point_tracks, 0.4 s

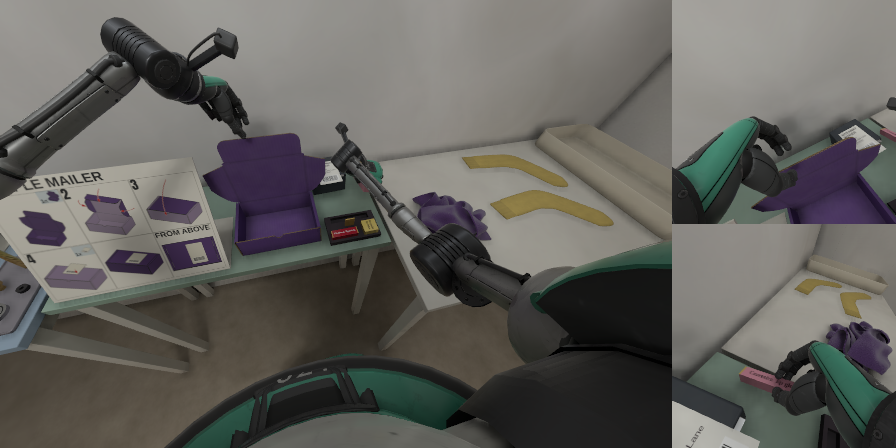R 92 -149 765, -15 27 95, 96 -19 21, 12, tips 17 34 124, 24 60 124, 6 63 125, -10 40 62, -21 39 56. L -215 -221 509, 22 46 86, 22 84 -50, 29, tips 15 -25 124, 24 -68 126, 6 -69 125, -10 -40 66, -21 -39 59. Base. Camera 577, 1 -61 -79
0: (373.0, 160.7, 0.651)
1: (357.6, 180.2, 0.762)
2: (366.3, 178.8, 0.768)
3: (0.017, 0.034, 0.124)
4: (0.024, 0.060, 0.124)
5: (0.006, 0.063, 0.125)
6: (-0.010, 0.040, 0.062)
7: (-0.021, 0.039, 0.056)
10: (201.3, 70.5, 0.406)
11: (240.3, 132.4, 0.497)
12: (240.1, 119.2, 0.521)
13: (0.015, -0.025, 0.124)
14: (0.024, -0.068, 0.126)
15: (0.006, -0.069, 0.125)
16: (-0.010, -0.040, 0.066)
17: (-0.021, -0.039, 0.059)
base: (0.000, 0.000, 0.000)

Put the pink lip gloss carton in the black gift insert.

0: (388.5, 157.2, 0.652)
1: (369.3, 178.9, 0.758)
2: (373.9, 176.9, 0.765)
3: (0.016, 0.048, 0.120)
4: (0.023, 0.056, 0.123)
5: (0.005, 0.052, 0.121)
6: (-0.010, 0.040, 0.060)
7: (-0.021, 0.040, 0.053)
10: (201.7, 70.4, 0.406)
11: (240.5, 132.4, 0.497)
12: (240.3, 119.1, 0.521)
14: (0.023, -0.068, 0.126)
